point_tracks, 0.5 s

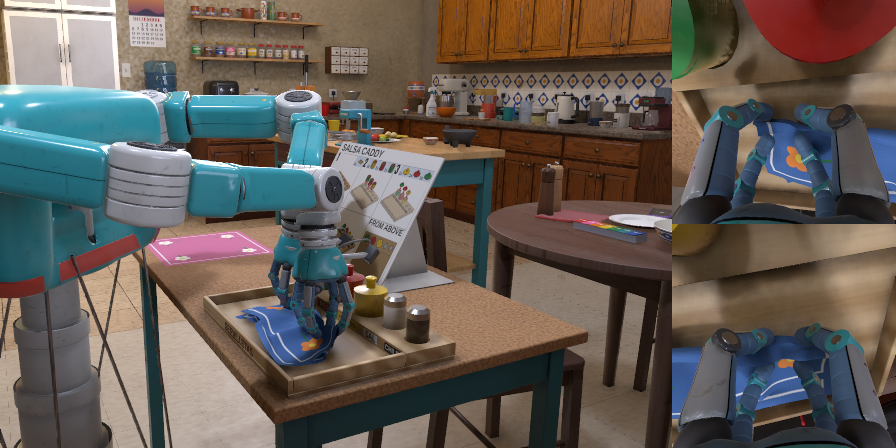R -20 160 979, 6 100 8, -43 10 -90, 31, tips 0 -22 124, 22 0 123, 0 22 124, -22 0 123. L -73 133 1127, -7 93 36, 90 21 -38, 31, tips 0 22 124, 23 0 124, 0 -22 123, -22 0 123. Base. Camera 1183, 1 -98 -21
0: (317.9, 249.5, 0.969)
1: (329.5, 322.0, 1.002)
2: (314.8, 330.0, 0.956)
3: (0.000, -0.022, 0.124)
4: (0.022, 0.000, 0.123)
5: (0.000, 0.022, 0.124)
6: (-0.022, 0.000, 0.123)
10: (297.3, 235.5, 1.084)
11: (306.7, 301.0, 1.118)
12: (281.7, 293.6, 1.137)
13: (0.000, 0.022, 0.124)
14: (0.023, 0.000, 0.124)
15: (0.000, -0.022, 0.123)
16: (-0.022, 0.000, 0.123)
base: (0.000, 0.000, 0.000)

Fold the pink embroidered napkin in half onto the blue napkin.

0: (317.1, 217.5, 0.958)
1: (328.8, 292.0, 0.990)
2: (314.2, 298.5, 0.945)
3: (0.000, -0.021, 0.123)
4: (0.023, 0.000, 0.123)
10: (297.5, 214.2, 1.076)
11: (306.9, 280.8, 1.110)
12: (282.0, 273.9, 1.129)
13: (0.000, 0.023, 0.123)
14: (0.021, 0.000, 0.124)
15: (0.000, -0.021, 0.123)
16: (-0.023, 0.000, 0.123)
